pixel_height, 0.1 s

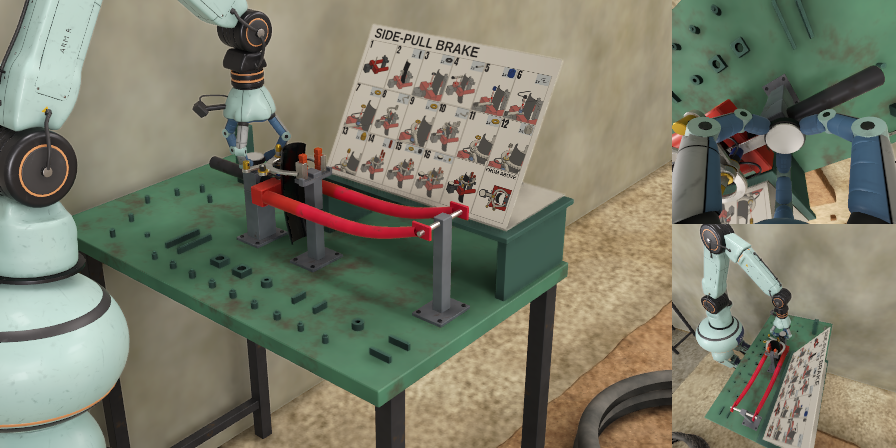R -177 674 1676, -1 100 -2, 23 3 97, 37, tips 0 -25 132, 23 14 132, -25 14 132. Base. Camera 826, -1 43 90, 100 3 0

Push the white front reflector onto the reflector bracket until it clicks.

R252163150500500500485t500515491i481490489m521488487
